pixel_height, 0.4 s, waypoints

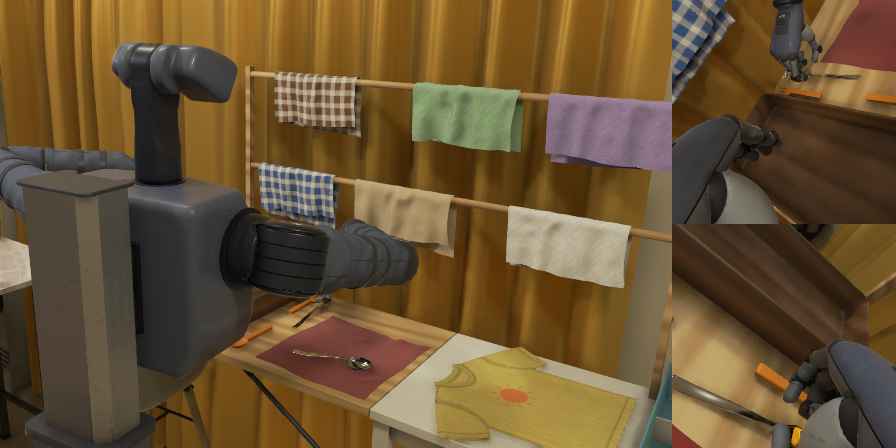R -34 646 1521, 1 100 1, -83 0 56, 10, tips 17 28 106, 18 63 107, 6 43 74, -10 40 66, -21 39 60. L -323 508 1500, 0 100 0, -93 0 -36, 96, tips 15 12 123, 21 -106 124, 4 -106 125, -13 -107 122, -28 -104 102. Base. Camera 680, 1 28 96, 100 -4 0

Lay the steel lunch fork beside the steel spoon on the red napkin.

R312302032499500500499t500501501i499500500m500500500r500500500l500500498 L193247172 B500500500
